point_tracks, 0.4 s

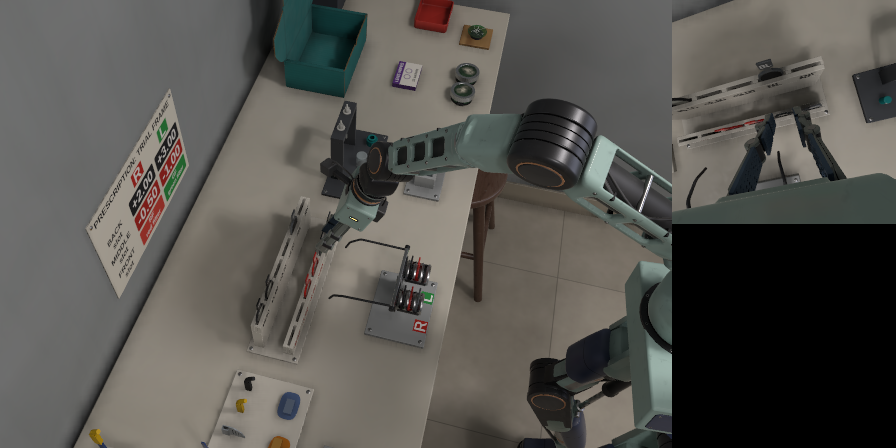R -16 23 1433, -39 45 80, 27 -78 57, 33. Camera 1247, 0 -59 -80
0: (352.0, 206.1, 1.337)
1: (323.5, 245.1, 1.418)
2: (330.8, 224.1, 1.448)

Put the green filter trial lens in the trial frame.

0: (352.0, 206.0, 1.336)
1: (324.8, 241.3, 1.423)
2: (329.5, 227.8, 1.442)
